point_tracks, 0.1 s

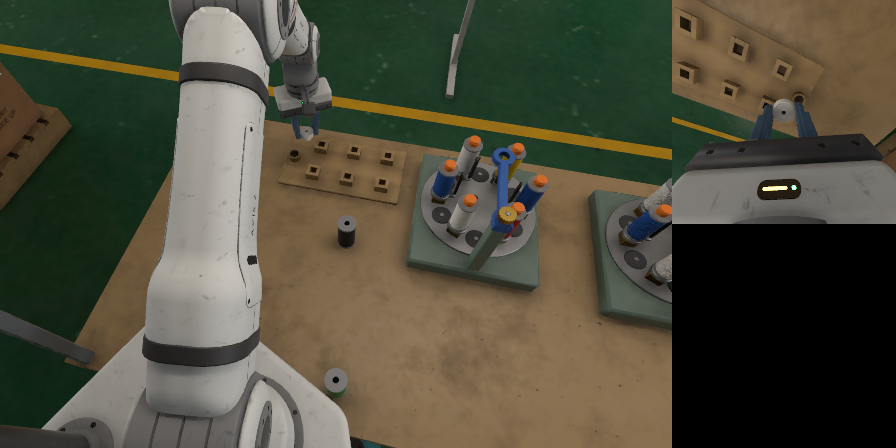R -68 -213 919, 0 51 86, -96 25 -14, 31. Base. Camera 1605, -1 -51 -86
0: (301.3, 87.8, 0.816)
1: (316.1, 127.3, 0.923)
2: (294.5, 132.1, 0.916)
base: (0.000, 0.000, 0.000)

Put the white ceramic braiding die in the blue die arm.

0: (329.0, 81.1, 0.775)
1: (334.4, 124.8, 0.879)
2: (325.5, 126.8, 0.876)
